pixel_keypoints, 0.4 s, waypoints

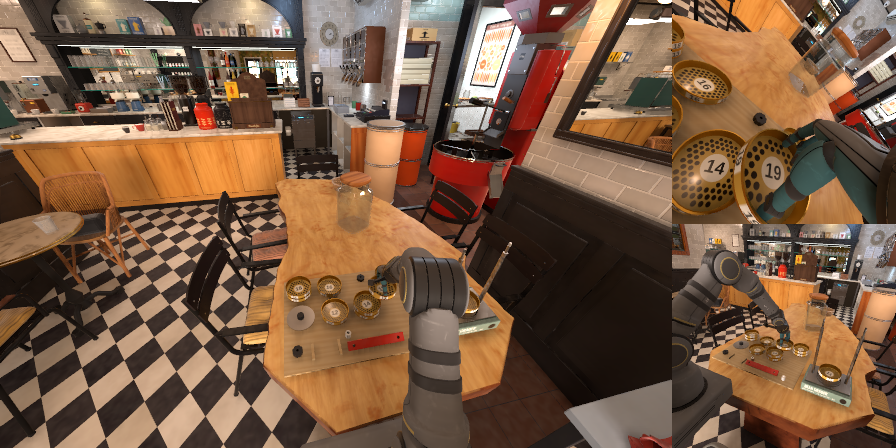R 168 228 856, 0 83 56, -2 -56 83, 52, tips 5 -7 103, 15 79 106, 5 37 63. Base. Camera 788, 0 -83 -56

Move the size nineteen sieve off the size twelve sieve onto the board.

R567562546562610534562581553t498480491i501519494m500500500 B500500500
